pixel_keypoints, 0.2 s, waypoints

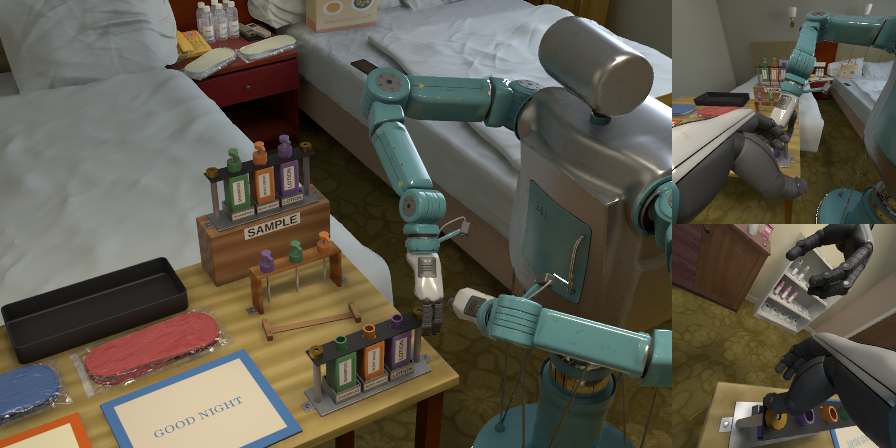R 180 187 1634, 2 82 57, -3 57 -82, 32, tips 16 23 125, 24 70 125, 5 70 125. L 264 161 1480, 38 33 86, 80 34 -49, 58, tips 15 -10 124, 24 -83 125, 7 -83 125. Base. Camera 1220, -1 -83 -56

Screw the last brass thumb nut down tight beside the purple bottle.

R594570500590631498591654501t493504499i500500500m500500500 L632609500670650499628622501t500500500i500500500m500500500 B500500500
